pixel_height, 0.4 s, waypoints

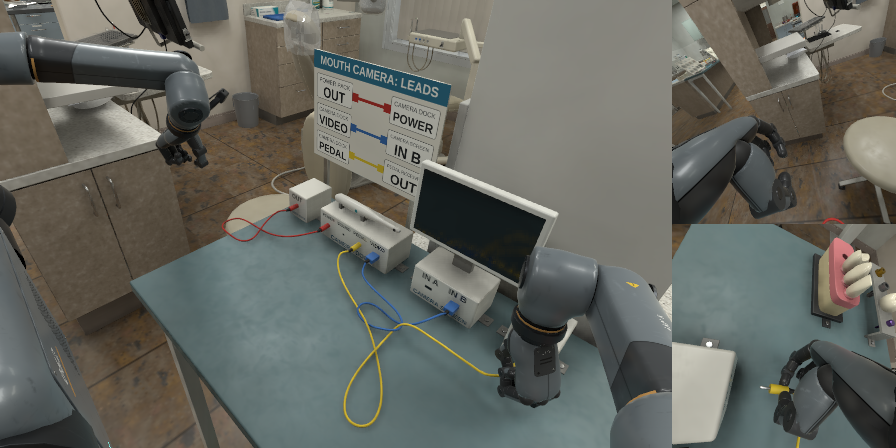R 290 546 358, -16 86 48, 23 51 -83, 0, tips 17 35 107, 25 56 109, 6 45 63, -14 43 56. L -322 432 822, 16 97 21, 89 -5 -46, 9, tips 17 -28 107, 26 -65 109, 6 -44 75, -13 -40 67. Base. Camera 586, 2 59 81, 100 -3 0

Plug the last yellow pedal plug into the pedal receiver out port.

R512370033500501500500t504515493i499486491m500500501r500500500 L192164153500500500501t499500500i500500500m500500499r500500500 B500500500
